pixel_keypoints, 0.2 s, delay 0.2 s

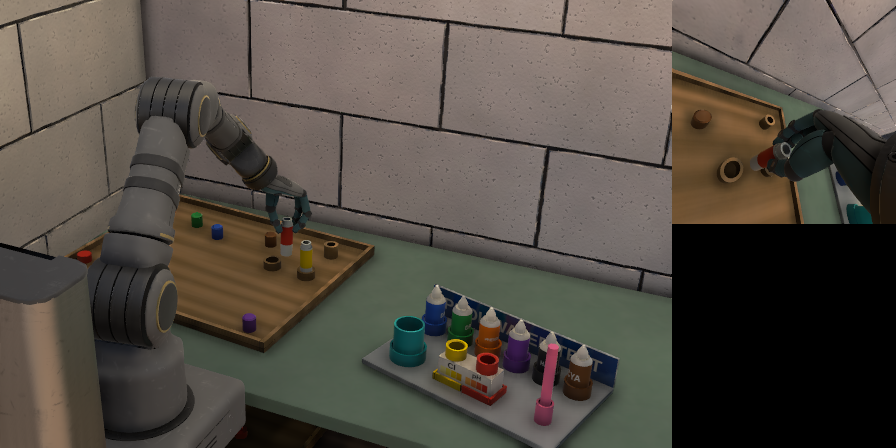R -89 4 1671, -1 90 43, 93 -15 34, 16, tips 12 24 104, 21 53 105, 5 52 105. Base. Camera 1692, 2 -90 -44

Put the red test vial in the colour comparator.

R454397489449491491460489488t501507498i499496499m500497499 B500500500
